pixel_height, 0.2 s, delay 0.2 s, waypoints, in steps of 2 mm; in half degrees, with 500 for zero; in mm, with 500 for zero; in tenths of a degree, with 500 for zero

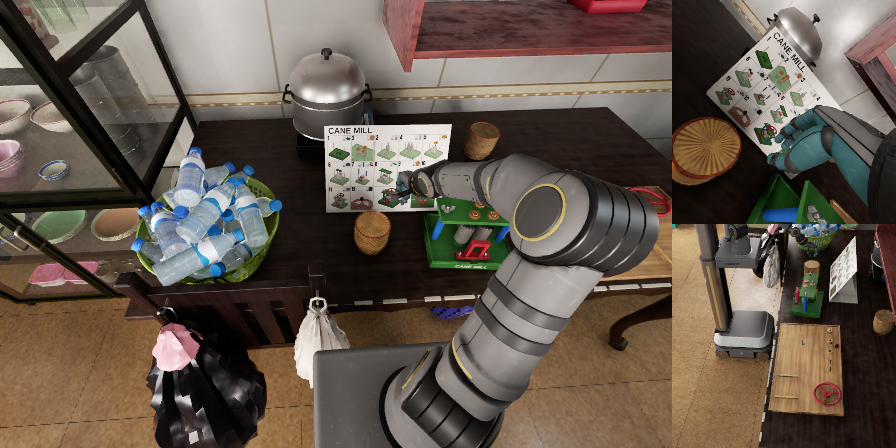R 178 582 546, -2 100 8, -8 -8 99, 15, tips 13 25 105, 17 53 106, 3 53 105. Base. Camera 1544, 0 79 61, 100 0 0

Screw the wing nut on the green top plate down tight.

R439199474502513500499t500500500i500500500m500500500 B500501500
